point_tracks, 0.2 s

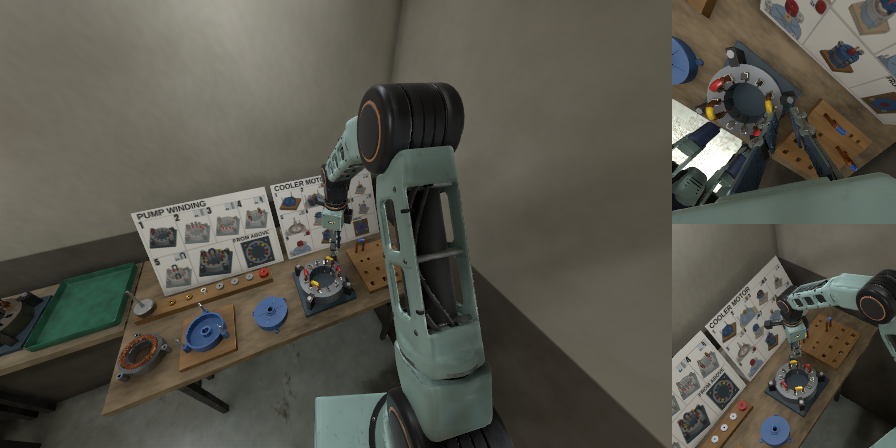R -2 79 781, 0 75 67, 25 -64 72, 24. Base. Camera 696, 0 -74 -67
0: (334.5, 219.6, 0.702)
1: (332.8, 250.3, 0.766)
2: (336.0, 241.3, 0.797)
base: (0.000, 0.000, 0.000)

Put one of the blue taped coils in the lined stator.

0: (348.2, 212.4, 0.730)
1: (347.4, 242.7, 0.793)
2: (346.4, 234.0, 0.826)
